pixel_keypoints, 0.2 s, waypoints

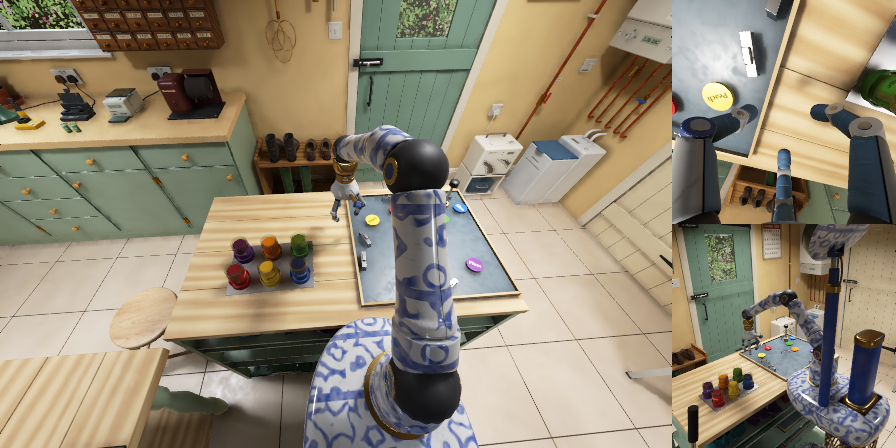R 29 -45 847, 1 65 76, -99 -8 7, 69, tips 0 -42 146, 37 21 146, -37 21 147. Base. Head -4 50. Camera 742, 0 -64 -77

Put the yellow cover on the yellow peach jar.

R524437522534478517508472524t500500500i500500500m500500500 B500500500
